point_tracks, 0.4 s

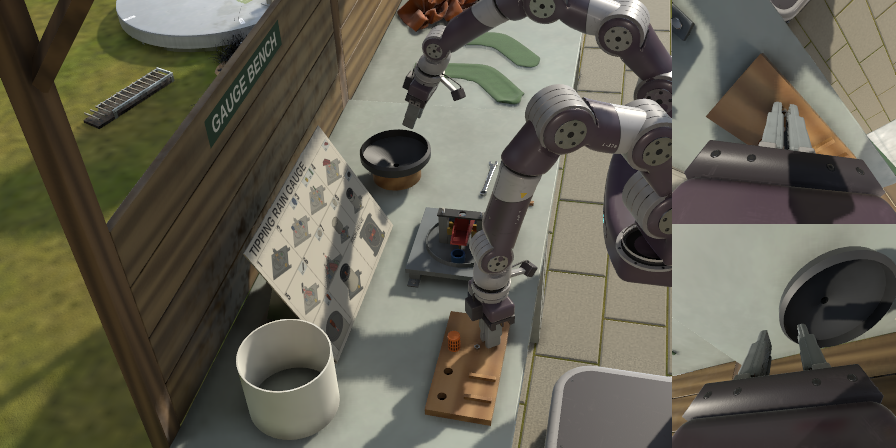R 187 -260 2079, -20 65 73, -43 61 -66, 39. L 296 217 1635, 11 76 64, 34 57 -74, 9. Base. Camera 1274, -11 -76 -64
0: (425.4, 78.1, 1.991)
1: (416.1, 109.9, 2.098)
2: (407.3, 122.8, 2.059)
10: (489.9, 291.9, 1.558)
11: (493.1, 341.4, 1.624)
12: (485.8, 331.2, 1.646)
base: (0.000, 0.000, 0.000)

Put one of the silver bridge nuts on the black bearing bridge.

0: (425.6, 78.0, 1.991)
1: (416.3, 109.8, 2.098)
2: (407.4, 122.6, 2.059)
10: (495.2, 251.8, 1.561)
11: (490.5, 301.0, 1.633)
12: (483.0, 295.0, 1.645)
